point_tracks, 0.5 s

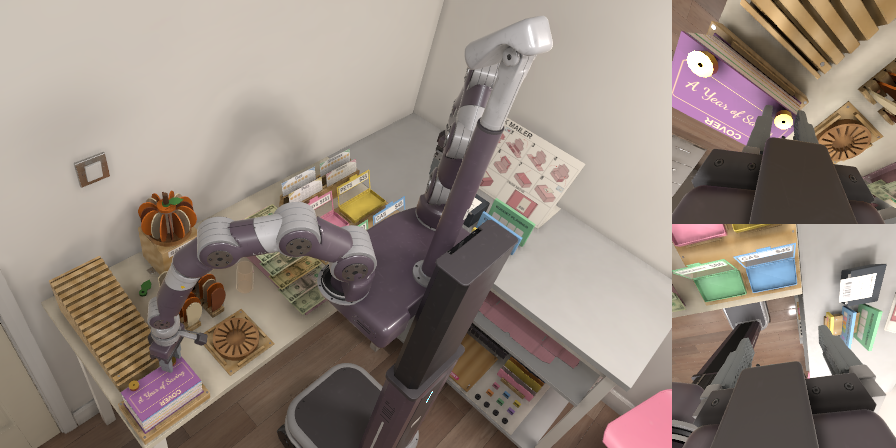R 346 -184 1735, -14 69 71, 70 -44 56, 94. L -436 362 1428, -13 69 71, 28 -66 69, 33. Base. Camera 1434, 13 -69 -71
0: (453.6, 135.8, 1.650)
1: (432.1, 172.7, 1.703)
2: (453.0, 159.3, 1.767)
10: (165.9, 335.1, 1.342)
11: (175.1, 351.4, 1.446)
12: (165.2, 368.3, 1.409)
base: (0.000, 0.000, 0.000)

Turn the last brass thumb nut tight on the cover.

0: (453.7, 135.8, 1.649)
1: (432.1, 172.7, 1.703)
2: (453.1, 159.3, 1.766)
10: (165.7, 335.0, 1.342)
11: (170.9, 353.9, 1.439)
12: (169.5, 365.4, 1.416)
